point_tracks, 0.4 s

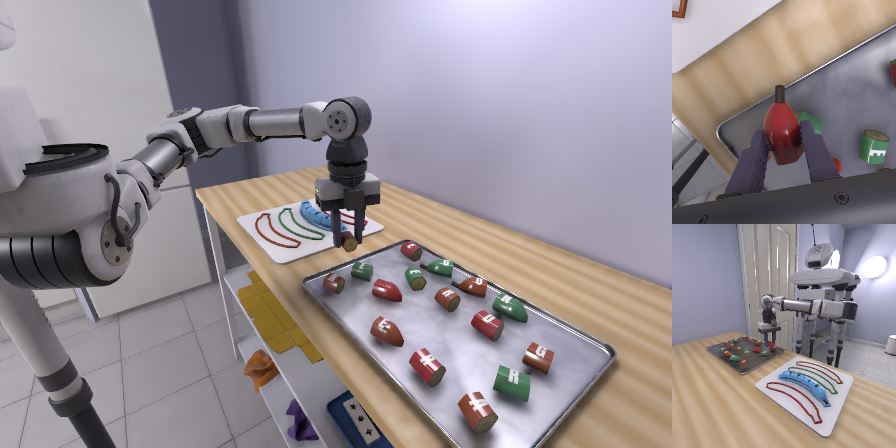R 23 28 619, 2 90 43, 96 -14 25, 32. Base. Camera 379, -2 -90 -43
0: (346.5, 178.1, 0.568)
1: (334.0, 239.6, 0.613)
2: (359.4, 235.5, 0.626)
base: (0.000, 0.000, 0.000)

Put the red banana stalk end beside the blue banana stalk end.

0: (337.7, 163.5, 0.658)
1: (327.1, 217.8, 0.704)
2: (349.3, 214.9, 0.716)
